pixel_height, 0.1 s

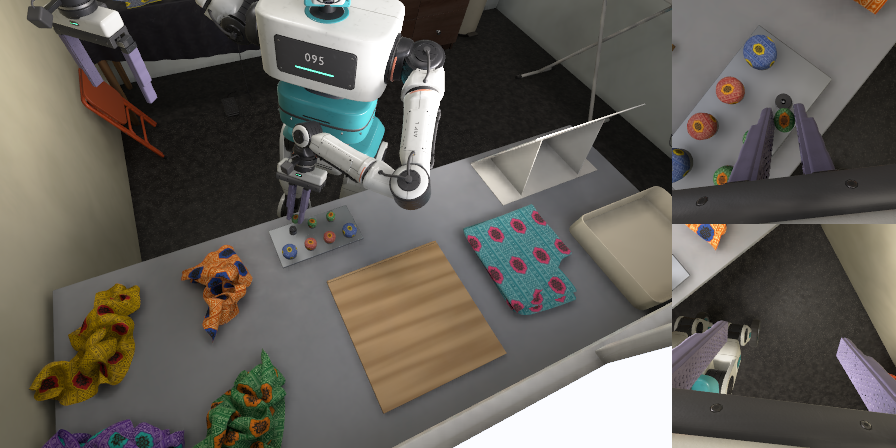R -442 530 661, 0 100 0, -94 0 34, 128. L -79 893 567, -14 91 -38, -93 0 35, 24. Base. Camera 954, 4 85 52, 100 -5 0

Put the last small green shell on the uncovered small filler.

L293219060500500500499 B500500500
